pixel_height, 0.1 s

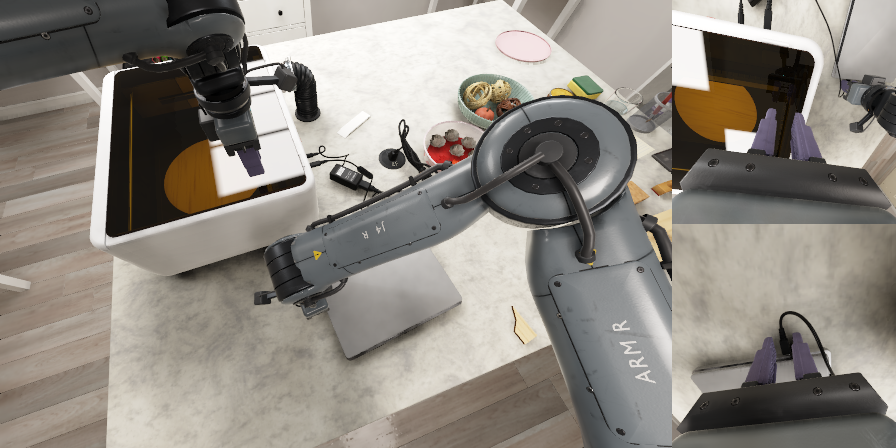R -53 634 117, 2 100 0, -41 1 91, 25. L -149 372 313, 0 100 0, 31 0 -95, 24. Base. Camera 655, 0 89 45, 100 0 0

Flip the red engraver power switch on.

R309298052500500500500 L253161282 B500500500
